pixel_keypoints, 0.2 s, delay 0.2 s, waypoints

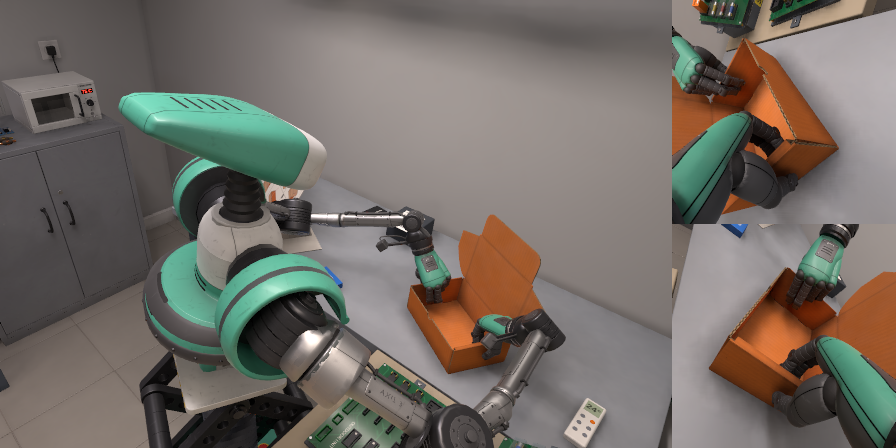R 348 302 1039, -4 80 59, -27 -58 77, 4, tips 15 38 123, 23 57 123, 6 57 123, -10 44 55, -22 42 50. L 258 201 1212, 19 72 67, -29 -61 74, 6, tips 14 -31 123, 22 -52 121, 5 -51 120, -11 -43 53, -23 -42 51. Base. Camera 843, 5 -84 -54

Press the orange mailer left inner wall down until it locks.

R654653523643707523639699517t502516494i499498500m500497500r500499501l500500500 L590575511589614506592621511t504473490i500501499m500501500r500500503l501500500 B500500500
